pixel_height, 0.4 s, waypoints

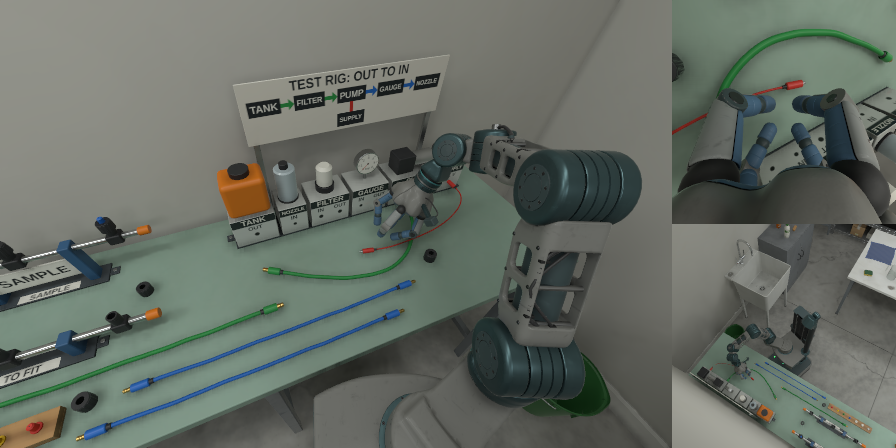R 139 565 510, -43 90 -4, -72 -32 62, 38, tips 0 -28 157, 28 0 157, 0 28 157, -28 0 157. Base. Head -4 47. Camera 635, 0 73 68, 100 0 0

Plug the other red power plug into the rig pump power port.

R370242040494494525501t500500500i500500500m500500500r500500500 B500500500 E500500
